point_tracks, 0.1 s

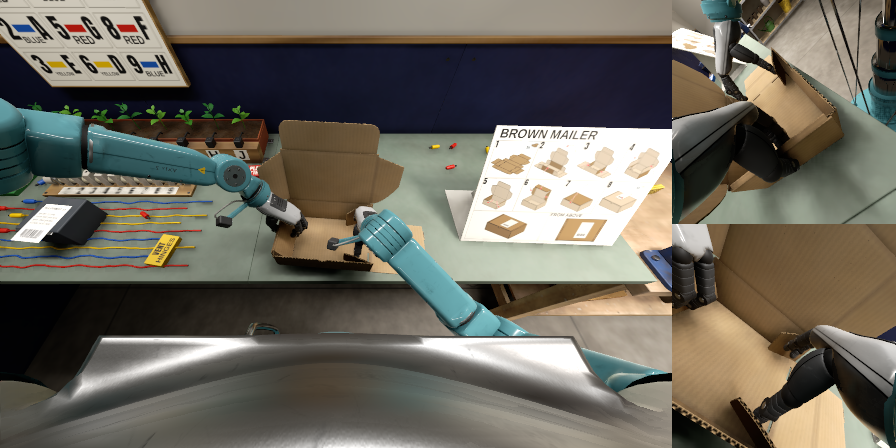R 59 33 597, -9 53 84, 8 -84 54, 96, tips 17 -9 124, 22 106 124, 4 104 125. L -133 24 608, -13 53 84, -99 -9 -10, 24, tips 13 -26 124, 19 -63 124, 4 -67 124. Base. Head 0 57. Camera 566, 0 -54 -84
0: (366.4, 209.3, 0.496)
1: (356.4, 255.5, 0.566)
2: (357.8, 217.5, 0.628)
3: (0.017, -0.009, 0.124)
4: (0.022, 0.106, 0.124)
5: (0.004, 0.104, 0.125)
10: (283.0, 205.4, 0.508)
11: (277.7, 231.0, 0.606)
12: (294.0, 232.4, 0.610)
13: (0.013, -0.026, 0.124)
14: (0.019, -0.063, 0.124)
15: (0.004, -0.067, 0.124)
base: (0.000, 0.000, 0.000)
head: (0.001, 0.999)

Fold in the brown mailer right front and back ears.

0: (384.7, 209.6, 0.492)
1: (372.4, 256.1, 0.562)
2: (372.1, 217.9, 0.624)
3: (0.017, -0.011, 0.123)
4: (0.022, 0.107, 0.124)
10: (283.7, 207.1, 0.514)
11: (280.6, 232.6, 0.613)
12: (291.2, 233.5, 0.616)
13: (0.020, -0.063, 0.108)
14: (0.020, -0.042, 0.115)
15: (0.005, -0.055, 0.120)
